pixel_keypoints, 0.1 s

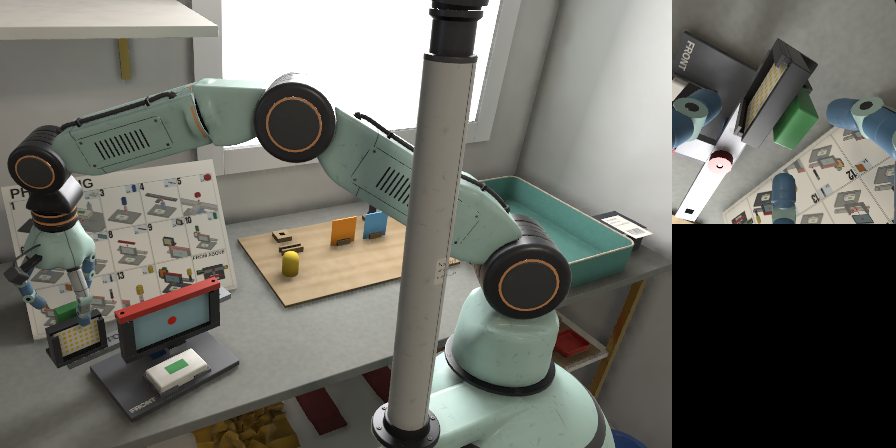R -429 119 895, -15 82 55, -71 -47 52, 73, tips 0 -53 147, 35 20 147, -35 20 147. Base. Camera 772, 8 -87 -48

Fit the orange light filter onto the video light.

R224519500246632502221588498t500510500i500500499m500500500
